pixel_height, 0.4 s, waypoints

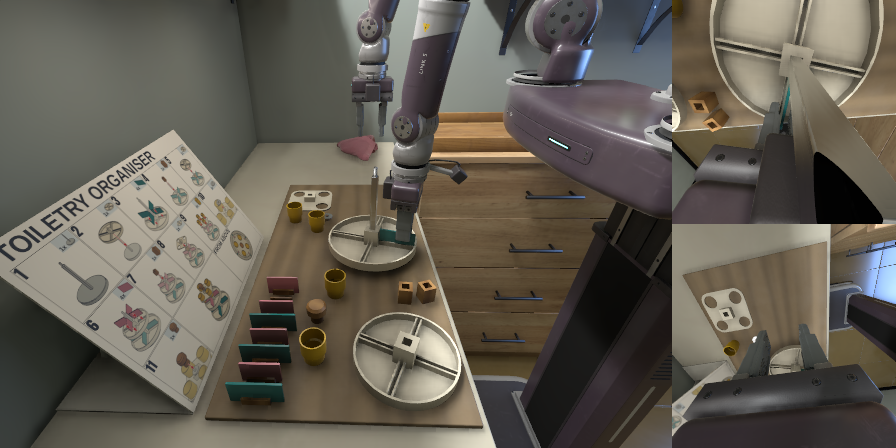R 82 240 834, 0 100 0, 100 0 -4, 42. L 133 379 580, 0 100 -1, 33 0 94, 16. Base. Camera 449, -1 52 85, 100 2 0

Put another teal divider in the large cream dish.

R370129209 L405216117500495501508 B500500500
